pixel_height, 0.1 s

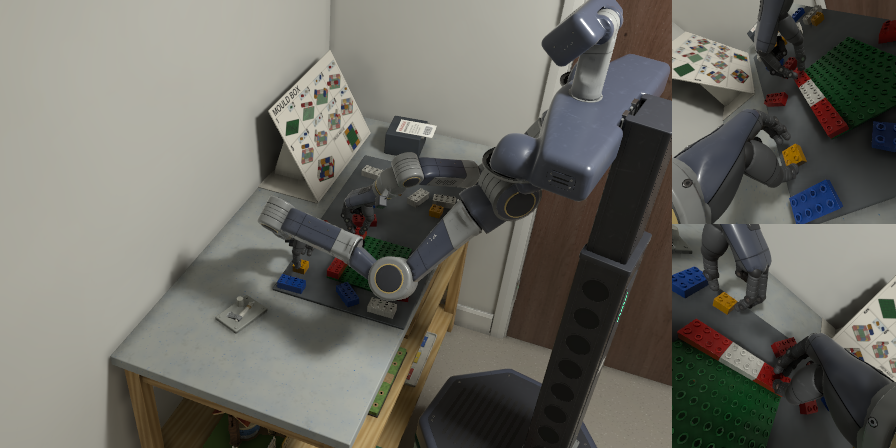R 89 1211 1527, -1 100 0, -92 0 39, 8, tips 16 33 124, 24 55 126, 6 59 125, -10 40 66, -21 39 60. L -50 1220 1419, 0 100 0, -35 0 -94, 38, tips 15 -20 125, 24 -74 126, 6 -74 125, -10 -40 66, -21 -39 59. Base. Camera 1269, 2 62 79, 100 -3 0

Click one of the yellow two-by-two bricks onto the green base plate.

R356227058500500500492t499504500i500496499m500495500r500500500l501500499 L301256049500500500501t500501500i500500500m500500500r500500500l500500500 B500500500
